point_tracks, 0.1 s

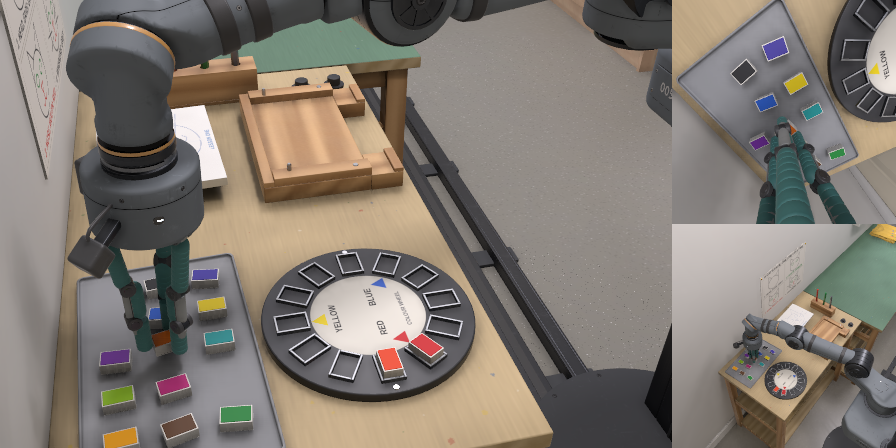R -171 107 772, -2 81 58, 90 -23 36, 24. Camera 1321, 0 -81 -59
0: (149.2, 233.6, 0.703)
1: (140.7, 337.4, 0.764)
2: (184.7, 324.9, 0.780)

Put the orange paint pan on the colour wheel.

0: (178.2, 224.4, 0.694)
1: (170.9, 331.8, 0.754)
2: (209.2, 316.6, 0.772)
